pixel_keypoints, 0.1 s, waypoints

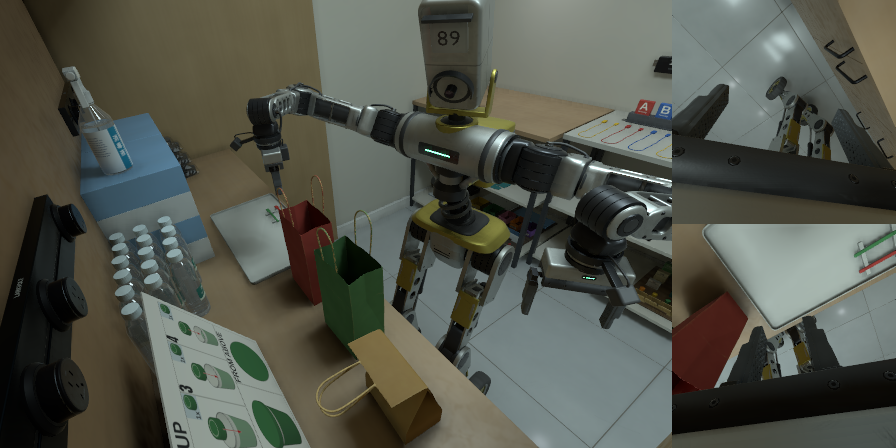R -161 -104 956, 9 82 57, -24 -54 81, 39. L 396 154 594, 9 81 57, -95 -12 31, 110. Base. Camera 1574, -9 -81 -57

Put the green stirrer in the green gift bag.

R431390549439454550440441542 L749554498685620499769642501 B500500500
